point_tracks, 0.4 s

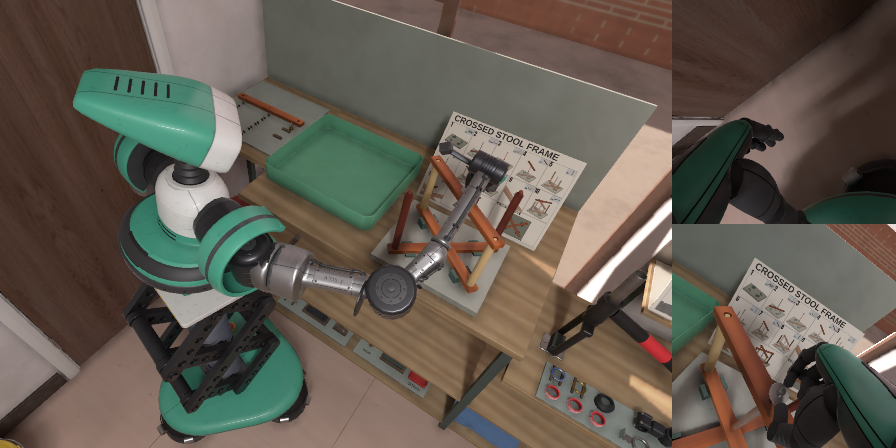R 345 -82 1044, -10 56 82, 59 -63 50, 11, tips 17 28 106, 18 64 108, 7 45 65, -10 42 59, -22 41 53. L -635 319 1681, 30 83 47, 86 -2 -51, 96, tips 15 12 123, 21 -106 124, 4 -106 125, -13 -107 122, -28 -104 102. Base. Camera 1829, 6 -66 -75
0: (486.4, 159.9, 0.945)
1: (465.0, 195.2, 1.036)
2: (470.0, 188.2, 1.051)
3: (0.017, 0.028, 0.106)
4: (0.018, 0.064, 0.108)
5: (0.007, 0.045, 0.065)
6: (-0.010, 0.042, 0.059)
7: (-0.022, 0.041, 0.053)
10: (169.4, 277.1, 1.625)
11: (193.0, 300.1, 1.651)
12: (174.5, 298.0, 1.711)
13: (0.015, 0.012, 0.123)
14: (0.021, -0.106, 0.124)
15: (0.004, -0.106, 0.125)
16: (-0.013, -0.107, 0.122)
17: (-0.028, -0.104, 0.102)
base: (0.000, 0.000, 0.000)

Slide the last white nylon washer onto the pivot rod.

0: (486.5, 160.7, 0.952)
1: (464.6, 196.2, 1.040)
2: (468.9, 190.5, 1.055)
3: (0.017, 0.030, 0.105)
4: (0.019, 0.059, 0.106)
6: (-0.010, 0.043, 0.058)
10: (169.4, 277.1, 1.624)
11: (192.9, 300.1, 1.651)
12: (174.5, 297.9, 1.711)
